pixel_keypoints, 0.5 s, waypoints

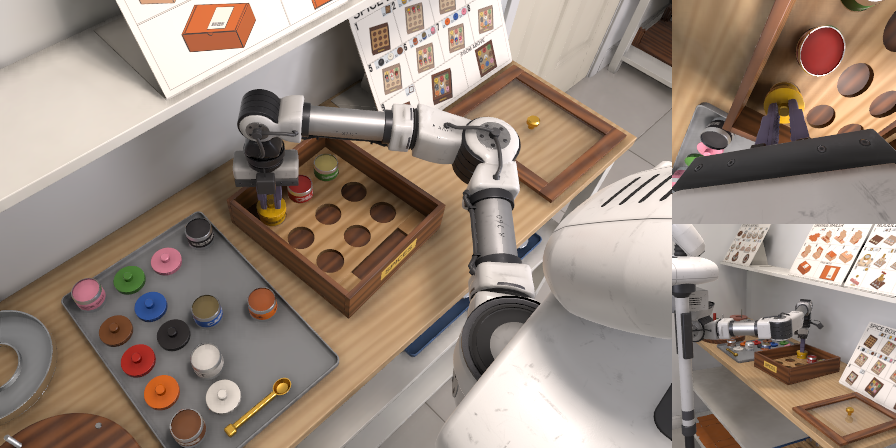R -123 -42 1135, -1 58 81, 100 -2 3, 15. Base. Camera 967, 1 -58 -82

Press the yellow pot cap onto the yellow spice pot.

R429399496429463497439463496 B500500500
